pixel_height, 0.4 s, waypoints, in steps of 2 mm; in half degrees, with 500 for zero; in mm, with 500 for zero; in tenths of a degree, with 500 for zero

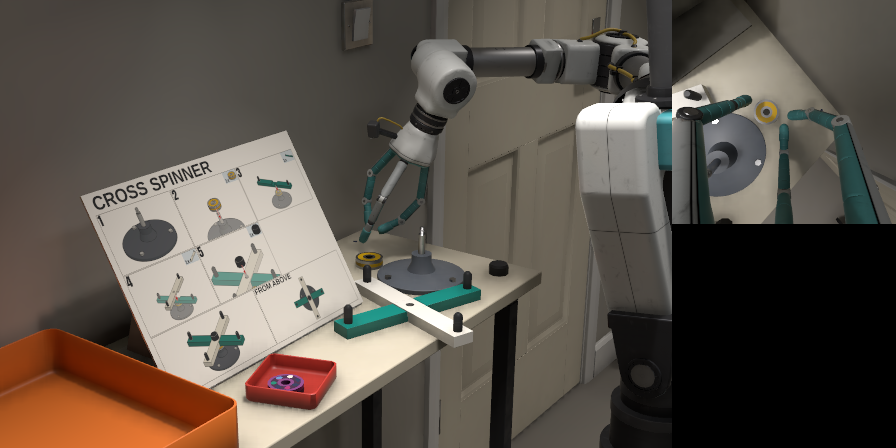R 61 610 1740, -41 90 14, 32 0 95, 45, tips 0 -60 200, 11 6 199, -12 7 200. Base. Camera 1476, 0 33 94, 100 1 0

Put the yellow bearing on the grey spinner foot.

R373251408500501501501t500500500i500500500m500499500 B500500500
